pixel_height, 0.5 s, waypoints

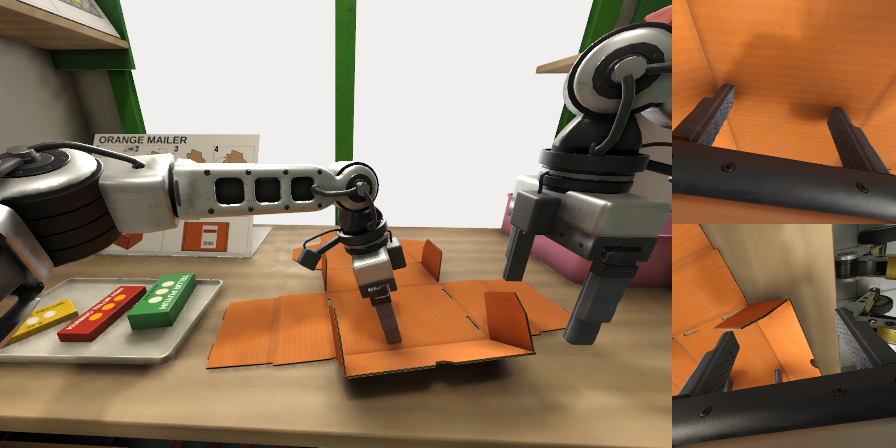R 222 174 238, 0 100 0, -3 0 -100, 91. L 81 275 338, 31 95 -1, 3 0 100, 89. Base. Head 6 21. Camera 292, 0 36 93, 100 0 0

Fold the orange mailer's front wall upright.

R549274095496491499500 L386312013500501500501 B500500500
